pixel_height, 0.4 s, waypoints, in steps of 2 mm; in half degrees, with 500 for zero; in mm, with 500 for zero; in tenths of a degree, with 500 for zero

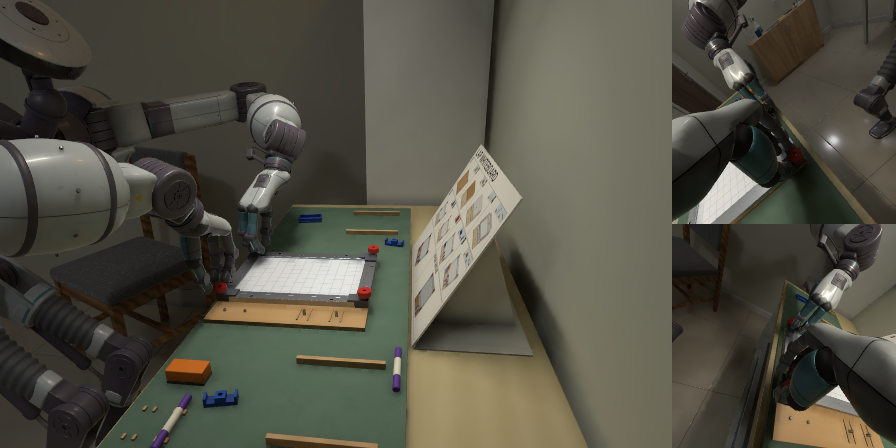R -259 399 804, 0 100 1, 36 -1 93, 22, tips 21 36 154, 33 79 154, 9 79 155. L -195 398 988, -1 100 -1, 36 2 93, 22, tips 20 -36 153, 33 -78 155, 9 -79 155. Base. Camera 1242, -1 34 94, 100 4 0

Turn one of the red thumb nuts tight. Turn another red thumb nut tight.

R215281422500500500498t501501500i500500500m500499499 L256238422500500500499t501499500i500500500m500500500 B500500500
